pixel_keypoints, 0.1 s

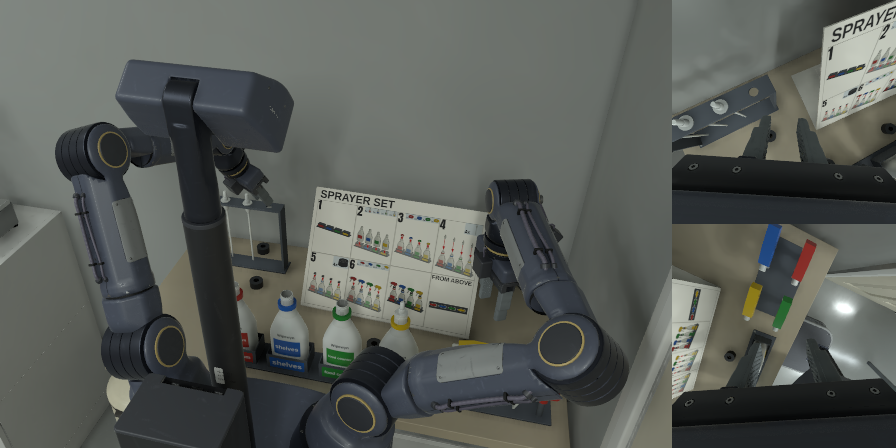R 288 145 1111, 0 82 57, 23 55 -80, 52. L -175 -63 1439, 36 51 78, 71 39 -59, 31. Base. Camera 1891, -1 -82 -57

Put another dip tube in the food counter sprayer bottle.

R664538500 L389405526420452528405442525 B500500500
